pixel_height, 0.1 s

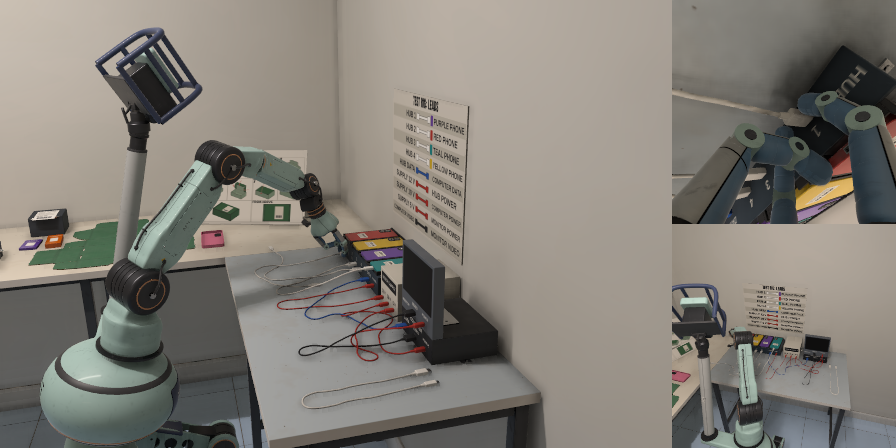R -8 681 1861, 40 91 11, 88 -42 23, 32, tips 0 28 100, 19 11 147, -19 11 147. Base. Camera 710, -1 30 95, 100 2 0

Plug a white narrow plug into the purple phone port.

R336247045500500500490t500453531i502500488m498501488 B500500500
